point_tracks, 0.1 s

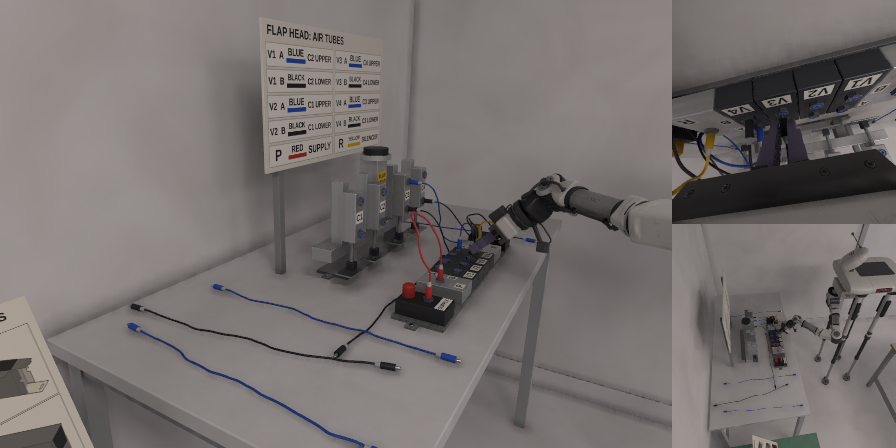R 340 57 1142, -62 56 56, -52 24 -82, 11. Base. Camera 1300, 1 -96 -28
0: (515.6, 218.5, 1.075)
1: (476.4, 244.5, 1.154)
2: (472.9, 248.0, 1.129)
base: (0.000, 0.000, 0.000)

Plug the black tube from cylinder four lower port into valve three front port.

0: (515.3, 219.7, 1.076)
1: (475.6, 246.3, 1.151)
2: (473.3, 248.7, 1.135)
